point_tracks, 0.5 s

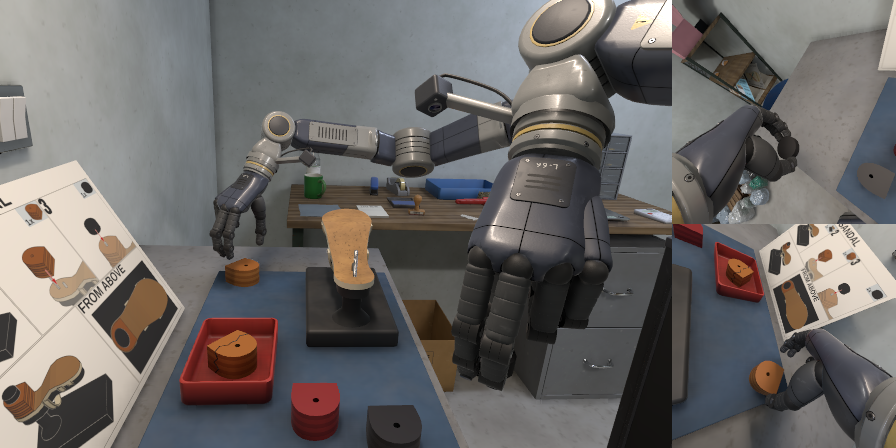R -179 40 826, -4 95 30, -56 23 -79, 72, tips 15 3 125, 24 90 125, 7 90 125, -10 40 66, -21 39 60. L 109 88 305, -5 95 30, 48 -25 84, 31, tips 15 -24 124, 24 -69 125, 7 -70 125, -10 -43 56, -22 -42 51. Base. Camera 1252, 4 -95 -31
0: (241.2, 183.0, 0.790)
1: (259.2, 237.8, 0.863)
2: (224.4, 250.4, 0.790)
3: (0.015, 0.003, 0.125)
4: (0.024, 0.090, 0.125)
5: (0.007, 0.090, 0.125)
6: (-0.010, 0.040, 0.066)
7: (-0.021, 0.039, 0.060)
10: (517.9, 181.9, 0.268)
11: (494.1, 330.5, 0.326)
12: (481.7, 365.9, 0.283)
13: (0.015, -0.024, 0.124)
14: (0.024, -0.069, 0.125)
15: (0.007, -0.070, 0.125)
16: (-0.010, -0.043, 0.056)
17: (-0.022, -0.042, 0.051)
base: (0.000, 0.000, 0.000)

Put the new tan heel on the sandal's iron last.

0: (241.5, 195.9, 0.798)
1: (258.0, 249.7, 0.867)
2: (226.4, 262.0, 0.801)
3: (0.015, 0.007, 0.125)
4: (0.024, 0.087, 0.125)
5: (0.007, 0.088, 0.125)
6: (-0.011, 0.040, 0.066)
7: (-0.021, 0.039, 0.059)
10: (517.9, 181.7, 0.268)
11: (492.4, 334.8, 0.320)
12: (483.7, 359.7, 0.290)
13: (0.016, -0.033, 0.122)
14: (0.023, -0.064, 0.124)
15: (0.007, -0.065, 0.124)
17: (-0.021, -0.042, 0.051)
